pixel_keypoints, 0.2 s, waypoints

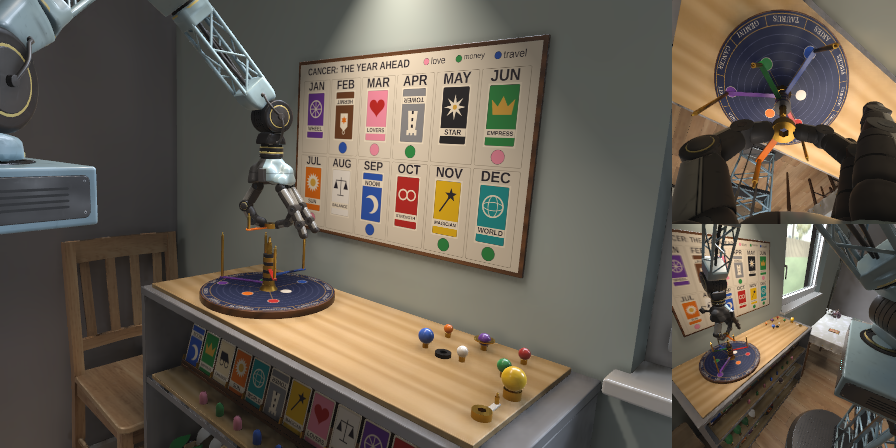R -168 8 1282, -3 99 16, 96 7 -26, 22, tips 0 -24 157, 30 108 170, 0 21 159, -30 99 175. Camera 1301, 5 -99 -16

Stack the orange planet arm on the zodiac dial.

R435435500429505499439506501t500517492i500500500m500472484r500500500
